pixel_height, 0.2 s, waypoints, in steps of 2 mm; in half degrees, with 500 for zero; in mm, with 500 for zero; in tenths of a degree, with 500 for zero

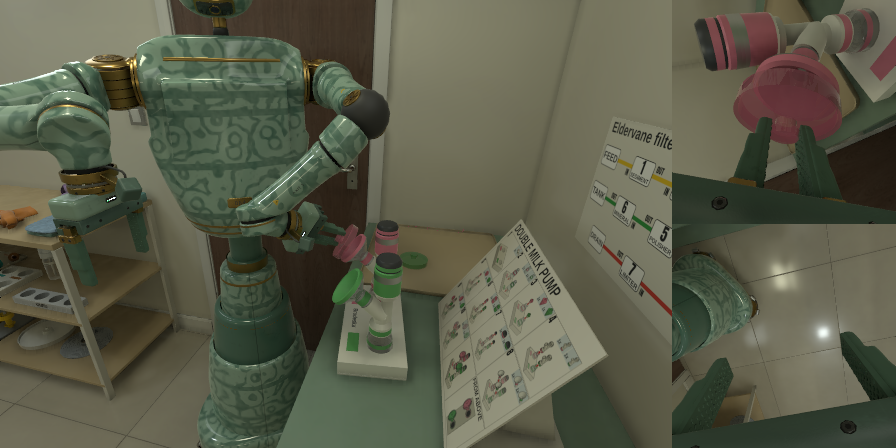R -352 276 479, 1 100 1, -24 1 -97, 94. L 2 357 735, 76 44 48, -53 85 6, 22. Base. Camera 1366, 0 40 91, 100 0 0

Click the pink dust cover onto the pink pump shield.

R116259545 L335237502500500498478 B500500500
